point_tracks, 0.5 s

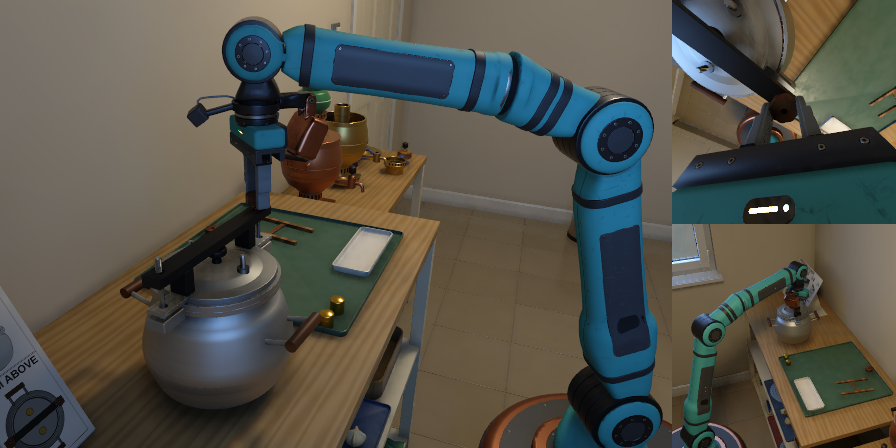R -124 -43 872, -4 91 42, -49 -38 79, 32. Camera 601, 4 -91 -42
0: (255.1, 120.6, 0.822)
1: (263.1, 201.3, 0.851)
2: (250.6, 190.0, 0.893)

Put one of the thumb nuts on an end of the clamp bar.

0: (255.3, 120.9, 0.823)
1: (266.2, 203.0, 0.847)
2: (247.2, 189.0, 0.897)
